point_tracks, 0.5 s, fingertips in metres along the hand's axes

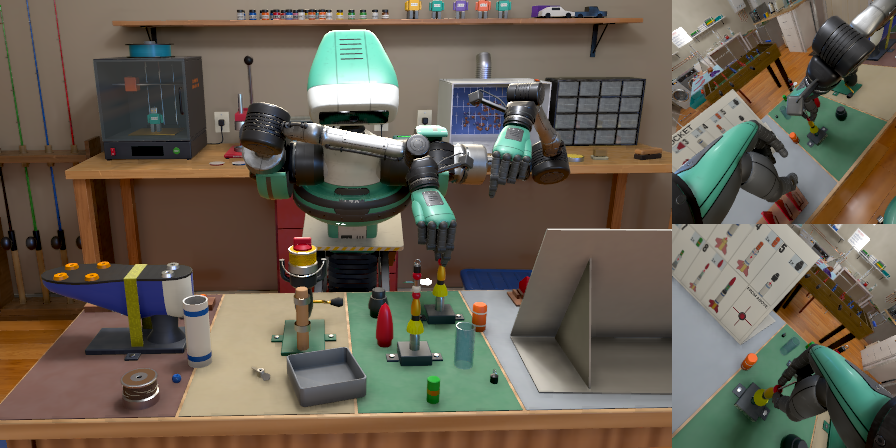R 209 66 1194, 4 95 30, 20 28 -94, 4, tips 15 33 124, 16 59 125, 7 45 65, -10 42 58, -22 41 52. L 334 -75 1275, -16 93 33, 30 -28 91, 15, tips 16 -26 124, 15 -68 126, 7 -43 74, -10 -40 66, -21 -39 60. Base. Camera 545, -1 -96 -29
0: (440.9, 198.0, 1.158)
1: (438.1, 254.4, 1.205)
2: (442.5, 258.5, 1.182)
3 thumb: (0.015, 0.033, 0.124)
4 index: (0.016, 0.059, 0.125)
5 middle: (0.007, 0.045, 0.065)
6 ring: (-0.010, 0.042, 0.058)
7 little: (-0.022, 0.041, 0.052)
10: (507.0, 132.4, 1.235)
11: (493.1, 186.0, 1.291)
12: (492.1, 189.6, 1.259)
13 thumb: (0.016, -0.026, 0.124)
14 index: (0.015, -0.068, 0.126)
15 middle: (0.007, -0.043, 0.074)
16 ring: (-0.010, -0.040, 0.066)
17 little: (-0.021, -0.039, 0.060)
base: (0.000, 0.000, 0.000)

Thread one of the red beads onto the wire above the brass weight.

0: (440.8, 199.6, 1.159)
1: (437.1, 255.0, 1.211)
2: (443.4, 260.9, 1.179)
3 thumb: (0.015, 0.026, 0.124)
4 index: (0.015, 0.066, 0.125)
5 middle: (0.007, 0.045, 0.066)
6 ring: (-0.010, 0.041, 0.060)
7 little: (-0.022, 0.041, 0.053)
10: (506.9, 132.4, 1.235)
11: (493.0, 186.1, 1.291)
12: (492.0, 189.7, 1.259)
13 thumb: (0.016, -0.027, 0.124)
14 index: (0.015, -0.068, 0.125)
17 little: (-0.022, -0.039, 0.059)
